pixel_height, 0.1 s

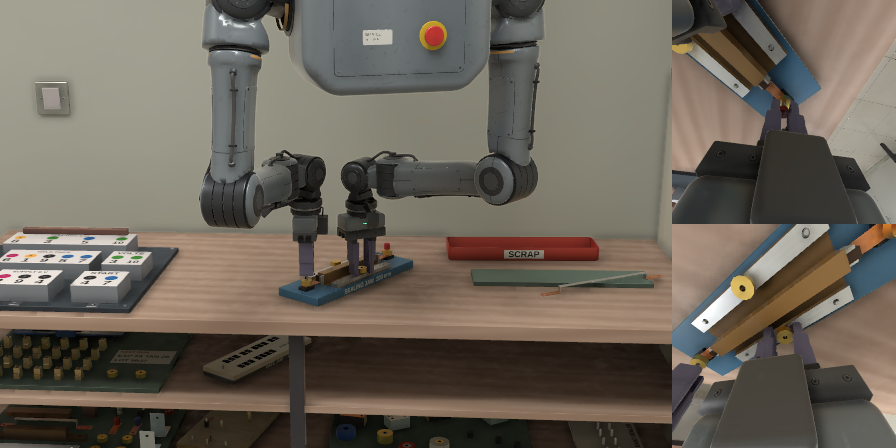R 50 670 2062, 0 100 0, 91 0 42, 26. L -67 644 1980, 0 100 0, -4 0 -100, 13. Base. Camera 713, 0 27 96, 100 1 0

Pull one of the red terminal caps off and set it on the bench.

R360271032 L305262081500500500488 B500500500
